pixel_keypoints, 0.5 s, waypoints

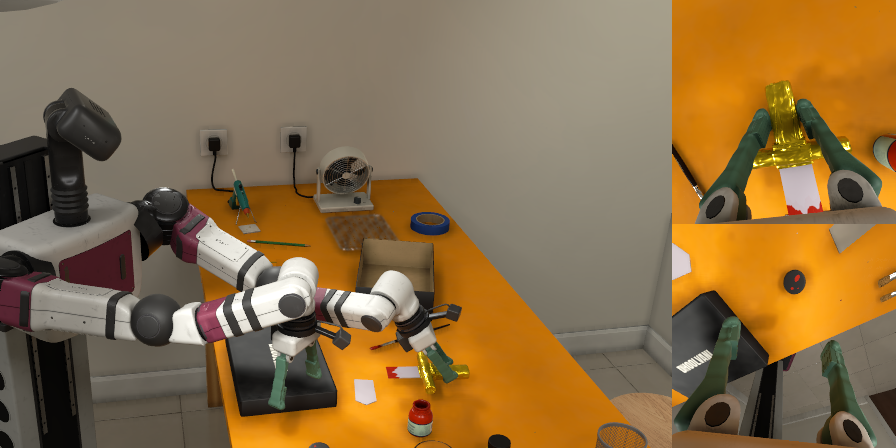R -71 287 1523, -3 91 40, -53 32 -78, 100. L 220 287 1717, 54 75 37, 7 40 -91, 33. Camera 1761, 3 -91 -40

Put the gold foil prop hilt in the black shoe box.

R460652500 L584543592609621577614607571
